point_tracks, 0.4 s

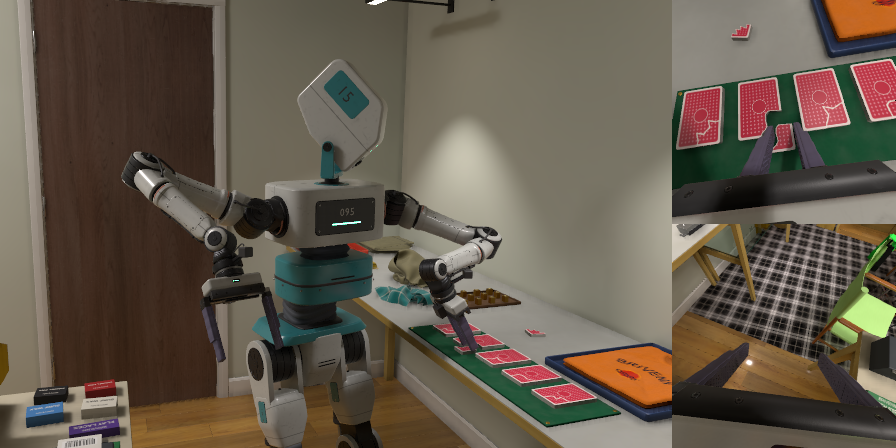R -186 272 1348, 31 89 -32, -82 9 -56, 128. L 382 342 1789, 45 84 32, 34 17 -93, 36. Base. Camera 664, 2 -99 -17
0: (235.1, 296.6, 1.387)
1: (279.2, 341.6, 1.390)
2: (217.9, 355.1, 1.307)
10: (451.5, 308.8, 1.751)
11: (473.0, 345.2, 1.763)
12: (462.6, 338.5, 1.814)
base: (0.000, 0.000, 0.000)

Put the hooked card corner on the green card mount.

0: (235.0, 296.6, 1.387)
1: (279.0, 341.6, 1.390)
2: (217.7, 355.1, 1.307)
10: (449.5, 304.9, 1.760)
11: (470.3, 342.3, 1.763)
12: (465.5, 336.8, 1.806)
